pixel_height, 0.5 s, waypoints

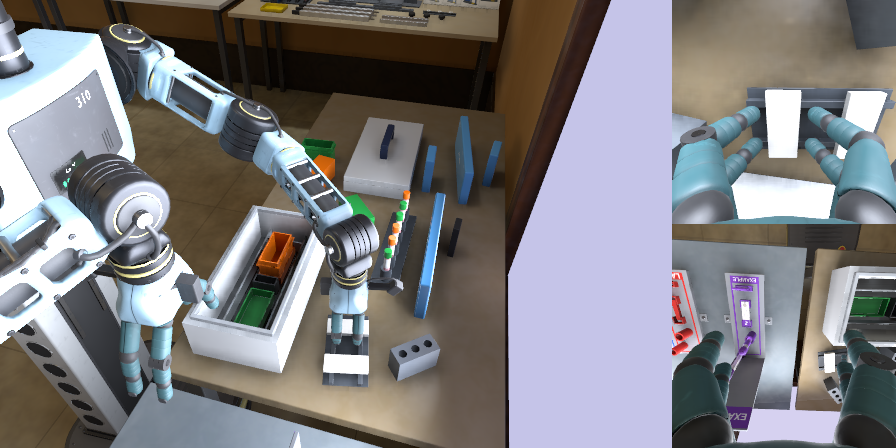R -197 478 323, 0 100 0, 21 0 98, 112, tips 19 -66 131, 19 66 131, -19 66 131, -19 -66 131. L 22 708 511, 0 100 0, -6 0 -100, 46, tips 19 31 131, 19 -31 131, -19 -31 131, -19 31 131. Base. Camera 735, 0 66 75, 100 0 0

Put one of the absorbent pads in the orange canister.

R175338257500500500500 L347324025500500500487t500491500i500509500m500509500r500491500
